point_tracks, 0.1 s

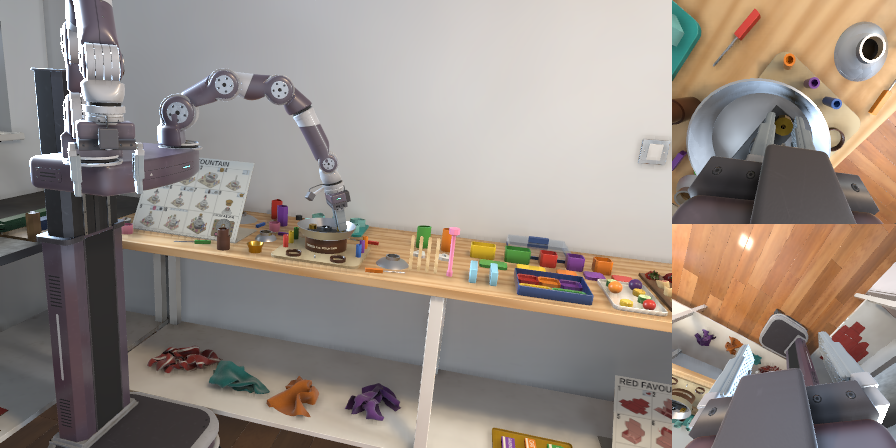R -426 -68 954, -6 96 26, -87 8 -49, 94. L 18 5 1722, 19 93 32, 26 27 -93, 26. Base. Camera 1337, 6 -97 -25
0: (104.2, 121.8, 0.923)
1: (140.2, 185.5, 0.982)
2: (74.0, 188.2, 0.926)
10: (333.4, 190.9, 1.683)
11: (342.1, 226.4, 1.700)
12: (338.5, 222.7, 1.743)
base: (0.000, 0.000, 0.000)

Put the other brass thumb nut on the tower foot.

0: (104.2, 121.8, 0.923)
1: (140.2, 185.6, 0.982)
2: (74.0, 188.2, 0.926)
10: (333.4, 190.9, 1.683)
11: (342.5, 226.9, 1.695)
12: (338.1, 222.3, 1.748)
